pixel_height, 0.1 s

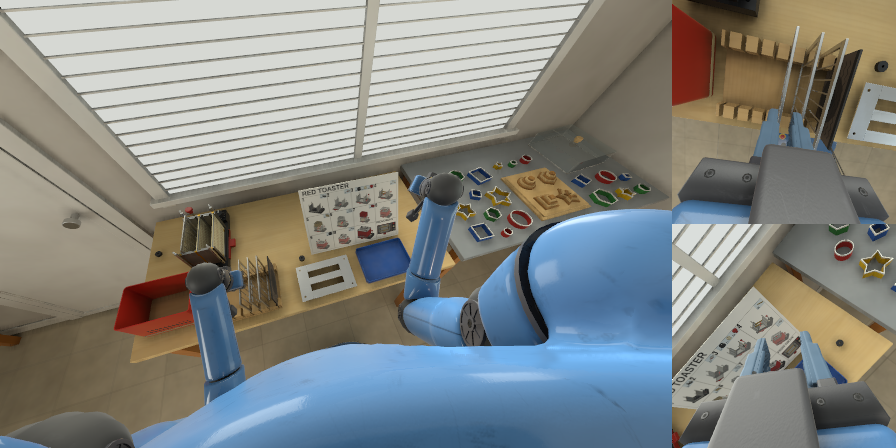R 274 544 506, 11 73 68, 92 19 -35, 40. L -329 729 248, -8 96 25, 96 0 29, 16. Base. Camera 914, 0 83 56, 100 0 0

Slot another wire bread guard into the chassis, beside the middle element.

L238287163500498497500 B500500500
